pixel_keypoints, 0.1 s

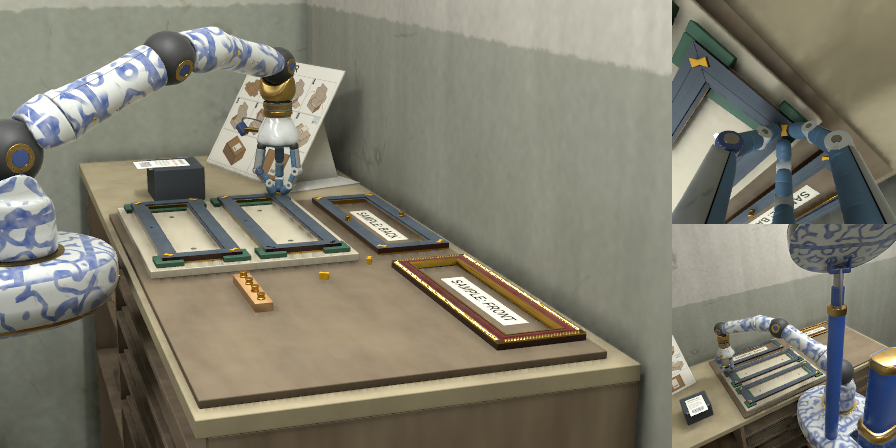R -118 -76 2314, 0 97 25, 87 -12 48, 12, tips 0 -14 147, 14 7 146, -11 6 146. Base. Camera 554, 0 -97 -25

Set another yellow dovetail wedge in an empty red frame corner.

R442357500436444501448443499t500503500i498500500m502499500 B500500500
